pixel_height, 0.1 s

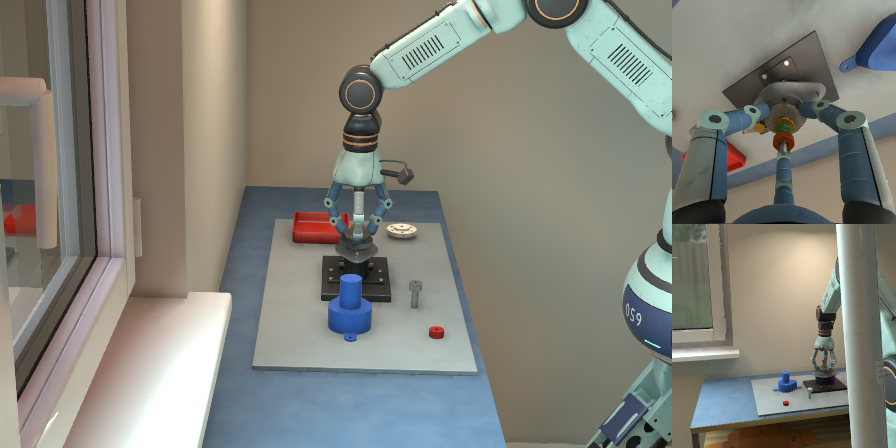R 56 672 1839, 0 100 0, -87 0 -50, 39, tips 0 -28 146, 25 14 146, -24 14 146. Base. Camera 781, 1 34 94, 100 -3 0

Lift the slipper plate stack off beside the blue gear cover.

R356222123500500500486t500506498i492496497m508495497 B500500500
